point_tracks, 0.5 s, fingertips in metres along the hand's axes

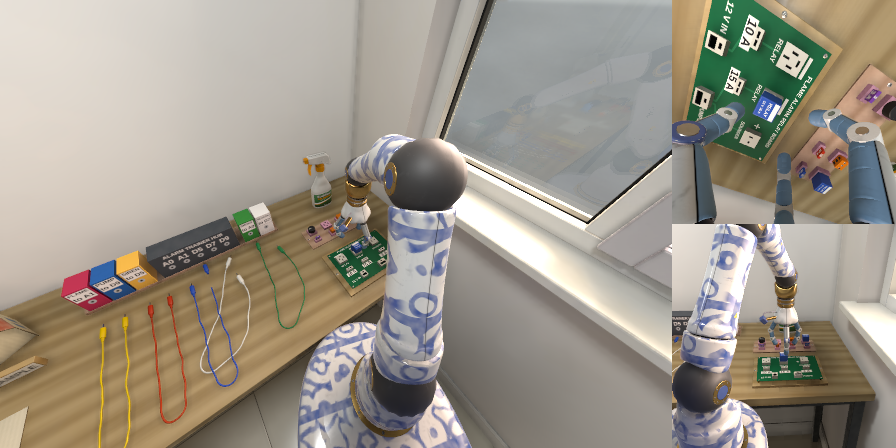R 63 35 775, 1 69 72, -54 -60 58, 76, tips 0 -57 147, 35 20 147, -35 20 147. Camera 1538, 0 -69 -73
0: (355.1, 207.4, 0.688)
1: (361.6, 242.2, 0.747)
2: (345.2, 224.7, 0.803)
3 thumb: (0.000, -0.057, 0.147)
4 index: (0.035, 0.020, 0.147)
5 middle: (-0.035, 0.020, 0.147)

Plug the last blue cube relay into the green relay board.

0: (352.4, 185.1, 0.768)
1: (358.4, 218.3, 0.827)
2: (343.2, 203.5, 0.883)
3 thumb: (0.000, -0.050, 0.147)
4 index: (0.038, 0.022, 0.147)
5 middle: (-0.038, 0.022, 0.147)
